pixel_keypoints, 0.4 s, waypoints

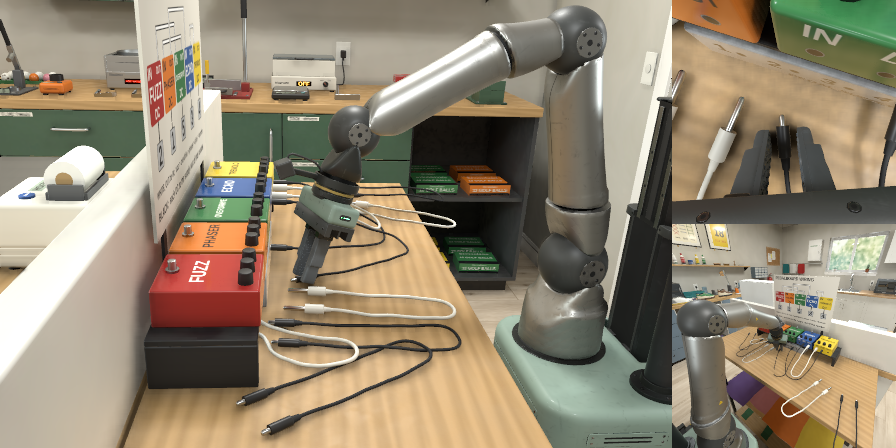R -47 72 920, -33 93 18, -45 -32 83, 21. Camera 409, 3 -94 -35

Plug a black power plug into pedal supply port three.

R494458499471571509466562490
